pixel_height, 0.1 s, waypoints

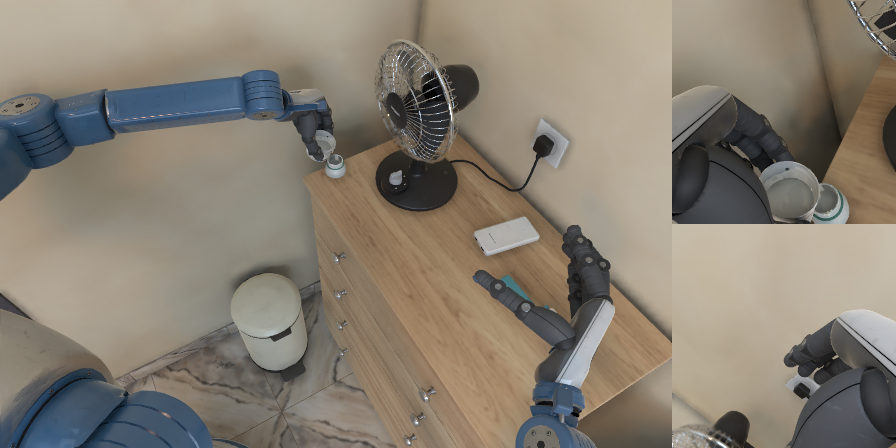R 283 651 408, -39 -3 92, 92 -12 38, 136, tips 21 -15 175, 30 148 177, 6 149 178, -18 150 173, -40 147 146. L -62 846 880, 24 97 -5, -20 0 -98, 56, tips 22 -27 177, 30 -104 178, 6 -105 178, -17 -99 173, -39 -101 155. Camera 950, -3 80 60, 100 3 0

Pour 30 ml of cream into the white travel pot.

R530258299500500500500 L320142109500500501486t501488498i500508499m500505500r500500500l500500500
